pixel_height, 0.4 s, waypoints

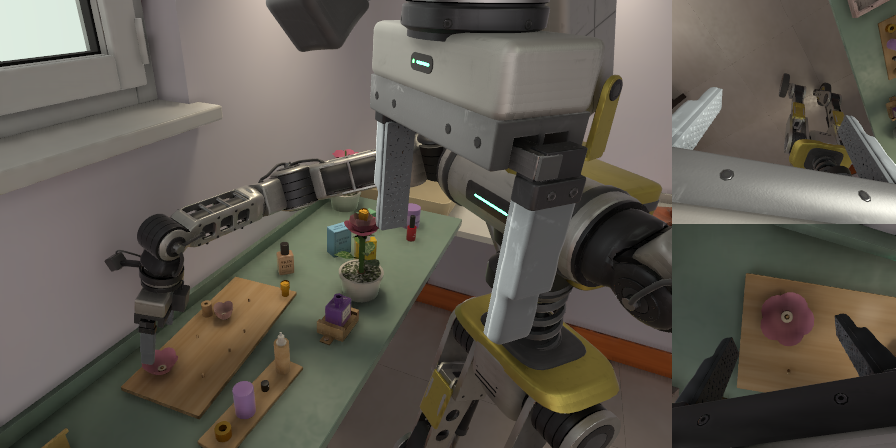R -314 559 628, -21 98 0, -1 0 100, 91. L 62 138 227, 0 100 0, -36 0 93, 110. Base. Camera 655, 0 46 89, 100 -1 0

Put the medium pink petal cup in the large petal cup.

R157342078499500499477 B500500500
